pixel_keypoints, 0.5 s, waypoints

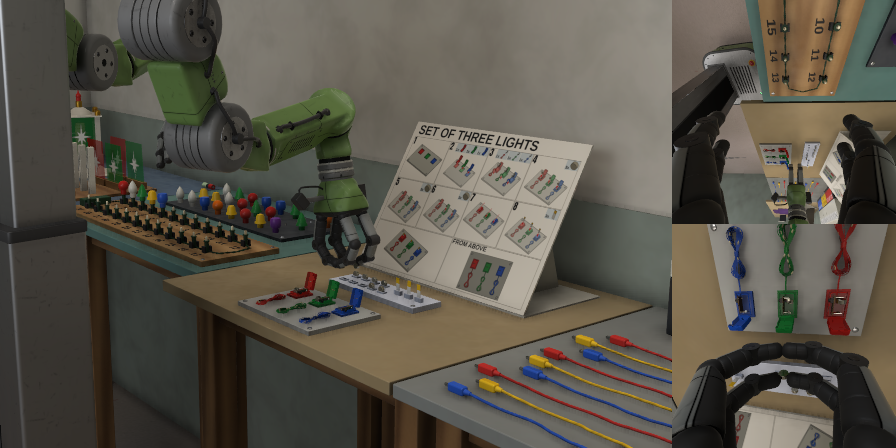R 20 73 1675, 12 99 9, -61 1 80, 0, tips 18 -8 130, 18 6 130, -18 10 131, -18 -12 131. L -264 -131 1946, 21 97 -10, 82 -12 56, 126, tips 18 74 147, 18 -74 147, -18 -74 147, -18 74 147. Base. Camera 489, 0 -98 -21

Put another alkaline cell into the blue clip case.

R496472455504586448496586449t500501500i500499499m500495498r500505498 L352309500397393500329402500 B500500500
